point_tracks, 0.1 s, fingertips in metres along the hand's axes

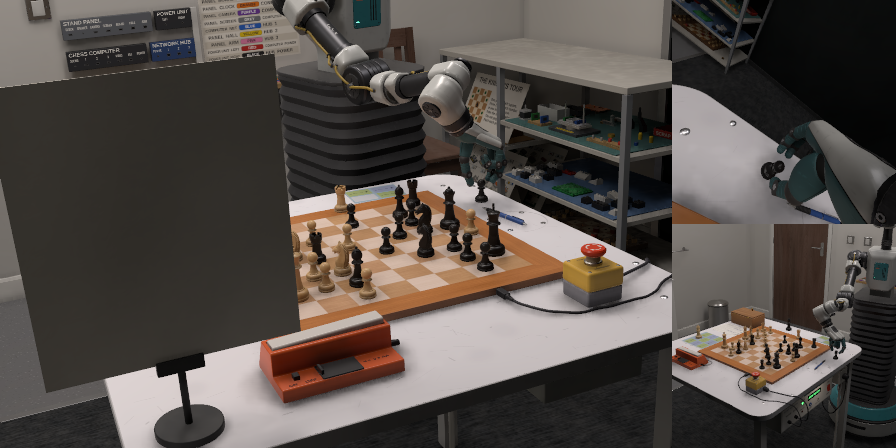R 319 -101 1840, 7 94 34, 93 -18 33, 35, tips 15 22 124, 24 72 125, 6 72 125, -10 40 66, -21 39 60. Base. Camera 591, -7 -94 -33
0: (479.2, 123.9, 1.800)
1: (468.7, 179.3, 1.831)
2: (490.6, 175.2, 1.849)
3 thumb: (0.015, 0.022, 0.124)
4 index: (0.024, 0.072, 0.125)
5 middle: (0.006, 0.072, 0.125)
6 ring: (-0.010, 0.040, 0.066)
7 little: (-0.021, 0.039, 0.060)
base: (0.000, 0.000, 0.000)

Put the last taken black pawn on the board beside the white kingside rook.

0: (479.4, 127.8, 1.803)
1: (470.3, 182.9, 1.835)
2: (489.4, 179.2, 1.851)
3 thumb: (0.015, 0.024, 0.124)
4 index: (0.024, 0.067, 0.125)
5 middle: (0.006, 0.068, 0.125)
